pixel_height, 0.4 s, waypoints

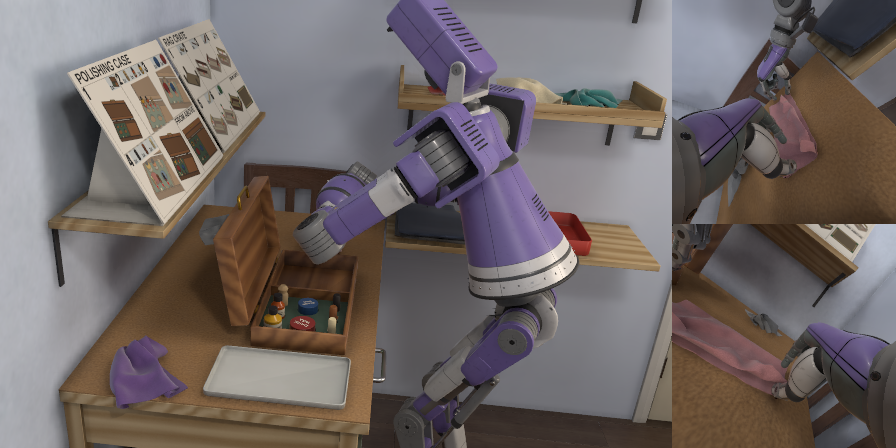R 36 794 1918, -50 87 -1, -87 -50 -2, 17, tips 14 24 125, 15 69 125, 6 43 74, -10 40 66. L 43 743 1703, -28 96 1, 6 3 -100, 17, tips 15 -24 124, 15 -69 125, 7 -44 74, -10 -40 66. Base. Camera 826, 2 39 92, 100 -5 0

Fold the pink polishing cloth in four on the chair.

R333215032500500500501t500500500i499500500m500500500r500500500 L335224103505501468501t500500500i499500500m500500499r500500500 B500500500
